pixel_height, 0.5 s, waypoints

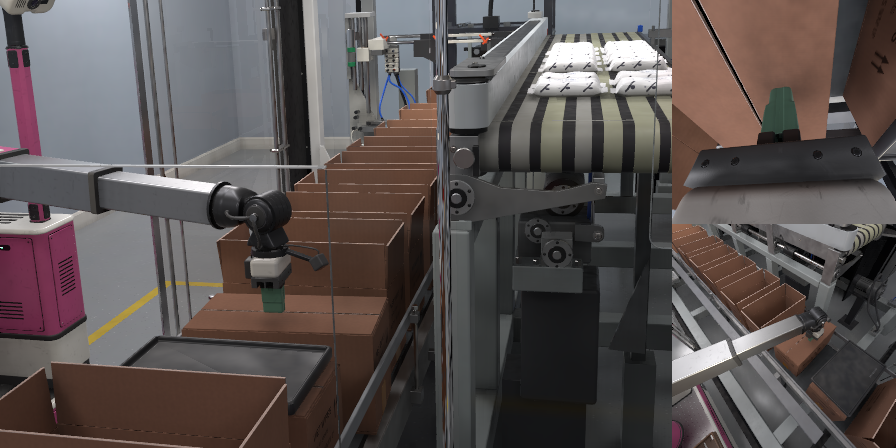R -145 569 1572, 0 100 0, -21 0 -98, 0. Camera 801, -1 26 97, 100 5 0

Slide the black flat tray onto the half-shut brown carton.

R247313264500504500540
